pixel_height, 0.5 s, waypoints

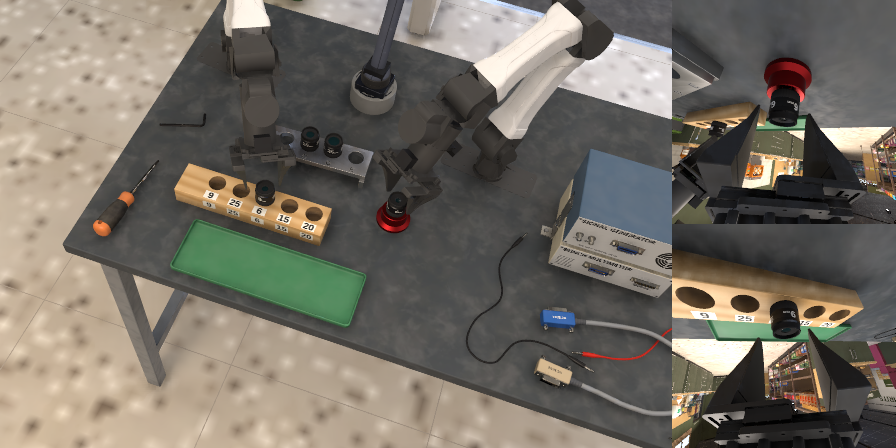R -56 1093 802, 10 83 -55, 98 0 18, 60. L 211 1112 791, -46 83 -32, 57 0 -82, 60. Camera 1181, 6 84 55, 100 -8 0

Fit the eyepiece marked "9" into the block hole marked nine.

R264191057500500500485 L403187099500501501500
